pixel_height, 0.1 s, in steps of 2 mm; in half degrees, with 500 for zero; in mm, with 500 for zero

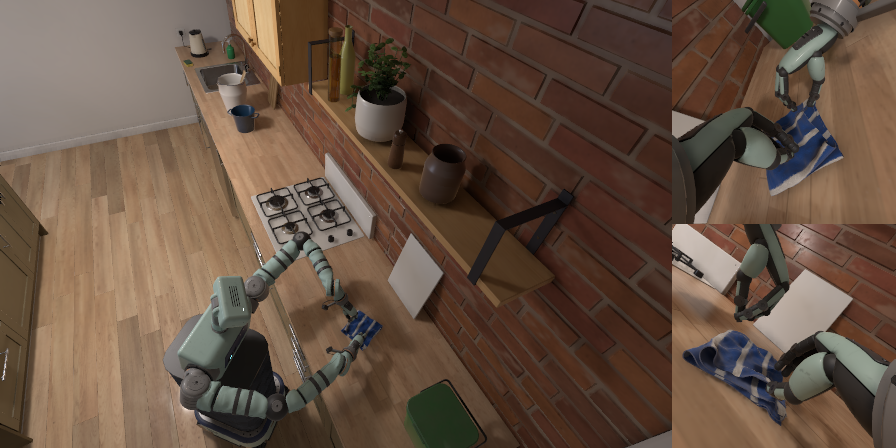R 160 1549 743, 26 83 50, 61 -54 58, 18, tips 13 25 104, 18 55 105, 3 55 105. L 114 1521 826, 0 100 0, -89 0 45, 0, tips 11 -40 102, 20 -41 104, 2 -42 106. Camera 1590, 2 73 68, 100 -3 0

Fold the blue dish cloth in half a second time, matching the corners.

R358337019499499499502t500498500i500501500m500500500 L348318035t499501501i500500500m500500500
